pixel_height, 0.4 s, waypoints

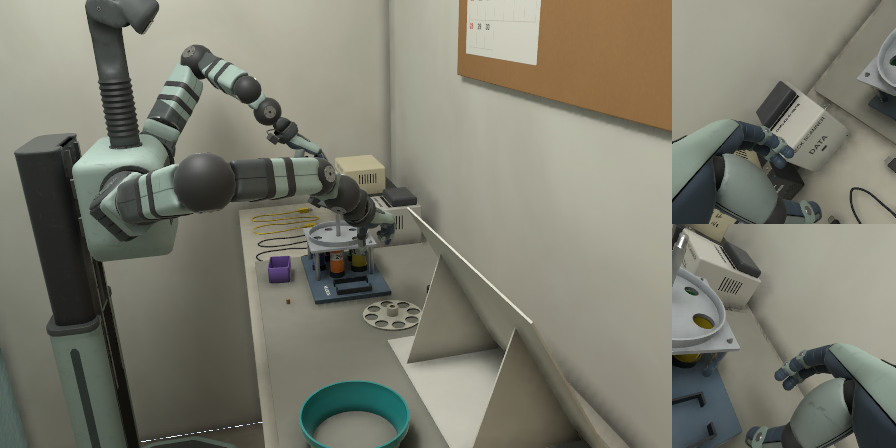R 60 477 1150, 0 97 26, 75 -17 64, 48, tips 12 9 104, 20 70 105, 6 70 105, -9 34 55. L -85 420 1502, 1 100 0, -99 1 -17, 45, tips 12 -11 105, 20 -68 105, 6 -68 105, -9 -34 55. Base. Camera 620, -2 35 94, 100 5 0

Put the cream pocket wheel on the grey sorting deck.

R392288076507528526501t500500500i500500500m500500500r500500500 L310176196501499500501t500500500i500500500m500500500r500500500
